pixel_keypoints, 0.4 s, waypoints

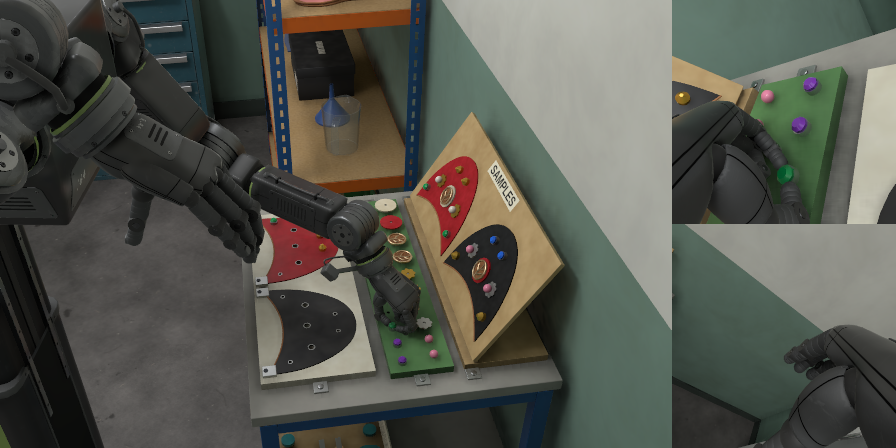R -119 10 619, 2 80 60, 100 1 -5, 81, tips 13 -10 103, 18 89 104, 3 90 105, -11 90 102, -24 88 86. L 102 182 1294, 2 80 61, -80 -35 49, 6, tips 14 -24 90, 15 -49 91, 5 -37 61, -8 -34 54, -18 -33 49. Base. Camera 923, -2 -80 -60

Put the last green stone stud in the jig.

R335324500 L559567493553642493562650494t500498500i500501500m500500499r500500499l500500500 B500500500
